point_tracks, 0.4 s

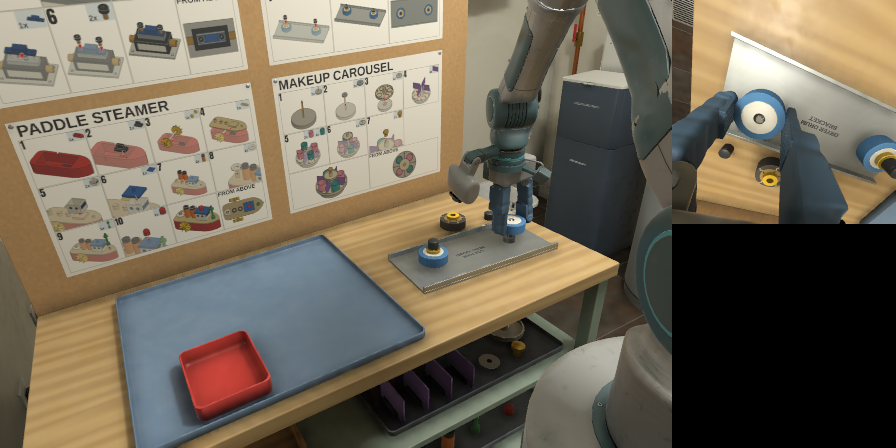R 342 7 983, 9 88 46, -87 29 -40, 56. Camera 528, -8 -89 -46
0: (504.6, 172.1, 0.928)
1: (513.3, 220.8, 0.999)
2: (486.5, 231.8, 0.968)

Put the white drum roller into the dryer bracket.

0: (504.3, 177.2, 0.932)
1: (511.2, 226.0, 1.001)
2: (488.2, 235.5, 0.974)
